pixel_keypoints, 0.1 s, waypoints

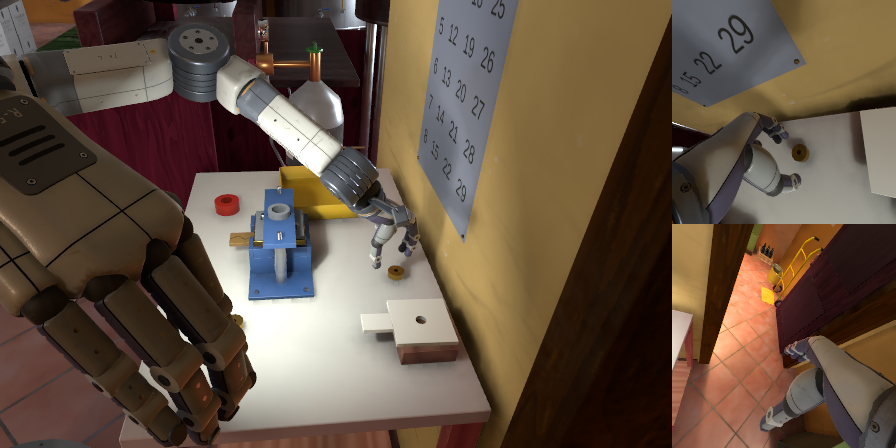R -106 65 257, -3 83 56, 92 24 -30, 96, tips 15 -12 123, 21 106 124, 4 106 125, -13 107 122, -28 104 102. L 105 59 893, -4 82 57, -79 33 -52, 57, tips 15 -11 124, 23 -83 126, 6 -83 125, -10 -41 65, -22 -40 59. Base. Camera 598, 3 -83 -56

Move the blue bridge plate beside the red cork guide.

R245366504225625502395723502 L515405475491499482533484472t500504500i500497500m500496501r500501500l501501501 B500500500
